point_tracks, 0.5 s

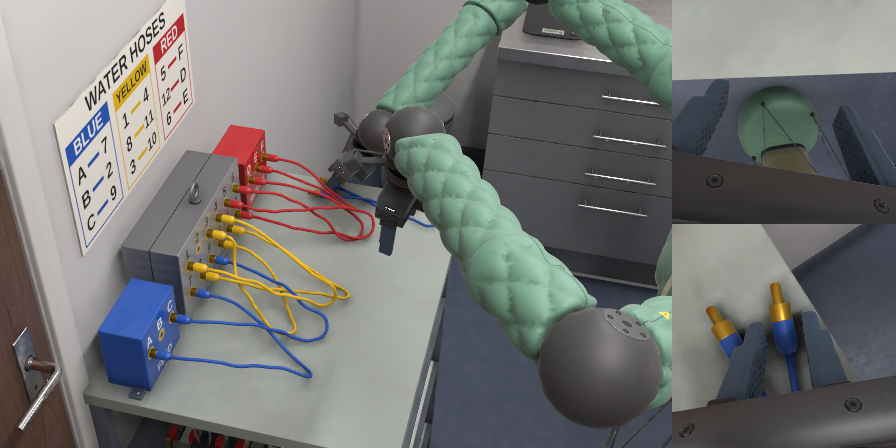R -3 -92 2045, -44 46 77, 58 -51 64, 28. L 99 5 1476, -5 62 79, 45 -69 57, 81. Base. Camera 1238, 1 -78 -63
0: (358.8, 152.8, 1.953)
1: (327.4, 186.4, 2.030)
2: (340.0, 175.9, 2.061)
10: (405.9, 176.8, 1.381)
11: (410.0, 204.9, 1.504)
12: (384.0, 248.7, 1.447)
base: (0.000, 0.000, 0.000)

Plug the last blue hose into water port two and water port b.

0: (358.8, 153.1, 1.953)
1: (331.1, 183.6, 2.039)
2: (336.4, 179.2, 2.052)
10: (405.4, 177.3, 1.381)
11: (409.6, 205.4, 1.504)
12: (383.6, 249.3, 1.447)
